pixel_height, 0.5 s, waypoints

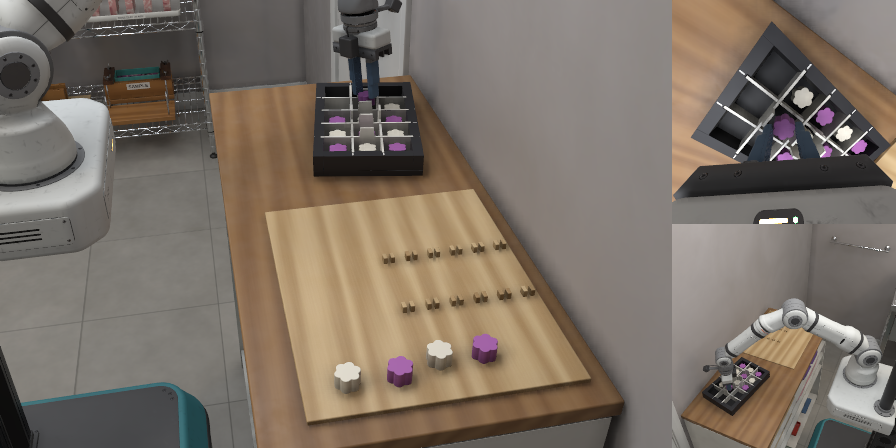R 51 650 1380, 9 99 -9, 70 -13 -70, 31. Base. Camera 723, -1 57 82, 100 1 0

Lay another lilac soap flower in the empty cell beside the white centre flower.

R364096057500500500496 B500500500
